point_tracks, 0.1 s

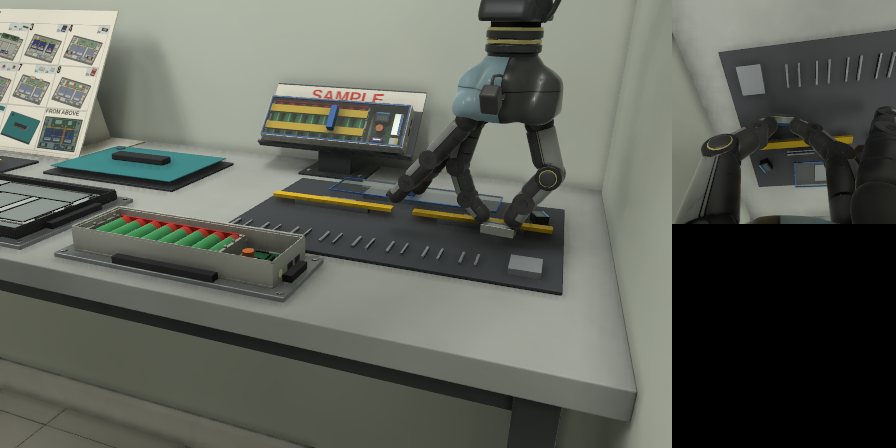R 193 -21 693, 0 94 33, -87 -17 47, 16, tips 0 -21 177, 30 119 162, 0 18 179, -30 113 166. Base. Camera 269, 2 -94 -34
0: (506.4, 104.5, 0.653)
1: (511.2, 208.2, 0.684)
2: (481.6, 203.6, 0.701)
3: (0.000, -0.021, 0.177)
4: (0.030, 0.119, 0.162)
5: (0.000, 0.018, 0.179)
6: (-0.030, 0.113, 0.166)
base: (0.000, 0.000, 0.000)

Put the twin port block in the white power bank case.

0: (459.3, 97.9, 0.659)
1: (459.7, 200.2, 0.693)
2: (443.3, 197.7, 0.703)
3: (0.000, -0.017, 0.175)
4: (0.030, 0.119, 0.163)
5: (0.000, 0.011, 0.177)
